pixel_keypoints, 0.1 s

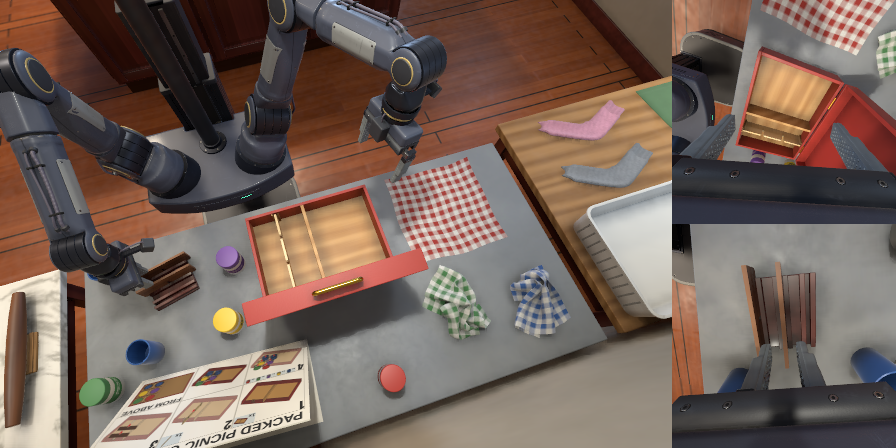R -476 134 841, 2 37 93, 51 79 -33, 28. L 93 -145 725, -16 48 86, 54 78 -33, 110. Base. Camera 1730, -2 -38 -93

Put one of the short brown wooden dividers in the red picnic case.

R287565536312571531318594531 L560335500 B500500500
